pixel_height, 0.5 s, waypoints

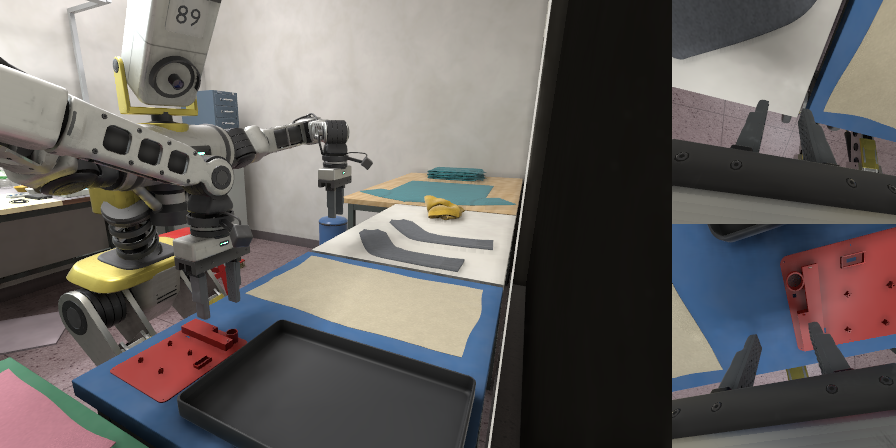R -193 274 525, 0 100 0, -50 0 -87, 54. L -1 213 928, 0 100 0, -43 0 -90, 35. Base. Camera 319, 0 26 97, 100 0 0

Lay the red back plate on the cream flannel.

R212297057500500500500 L335211105 B500500500
